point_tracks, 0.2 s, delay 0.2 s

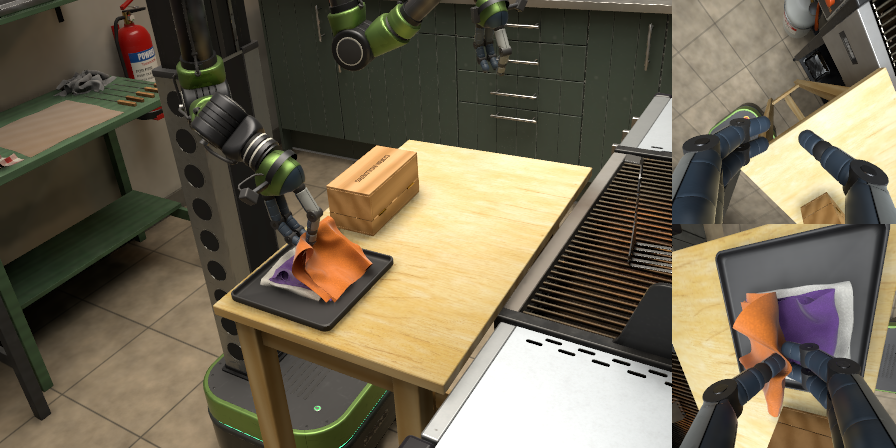R -49 21 1180, 38 87 31, -76 10 64, 0, tips 0 -7 145, 12 6 147, -12 7 147. L 342 -340 1523, 18 87 46, 28 40 -87, 28, tips 0 23 146, 12 -22 147, -12 -22 147. Base. Camera 687, -11 -85 -51
0: (276.2, 171.2, 1.143)
1: (309.7, 235.2, 1.174)
2: (300.9, 236.3, 1.187)
3: (0.000, -0.007, 0.145)
4: (0.012, 0.006, 0.147)
5: (-0.012, 0.007, 0.147)
10: (489.6, 8.5, 1.468)
11: (499.5, 67.2, 1.502)
12: (488.9, 62.5, 1.544)
13: (0.000, 0.023, 0.146)
14: (0.012, -0.022, 0.147)
15: (-0.012, -0.022, 0.147)
base: (0.000, 0.000, 0.000)

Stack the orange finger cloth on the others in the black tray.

0: (261.9, 185.0, 1.179)
1: (295.9, 246.6, 1.207)
2: (287.6, 247.8, 1.220)
3: (0.000, 0.011, 0.137)
4: (0.012, -0.008, 0.141)
5: (-0.012, -0.007, 0.141)
10: (489.8, 8.6, 1.467)
11: (499.8, 67.3, 1.501)
12: (489.1, 62.6, 1.544)
13: (0.000, 0.024, 0.145)
14: (0.012, -0.023, 0.146)
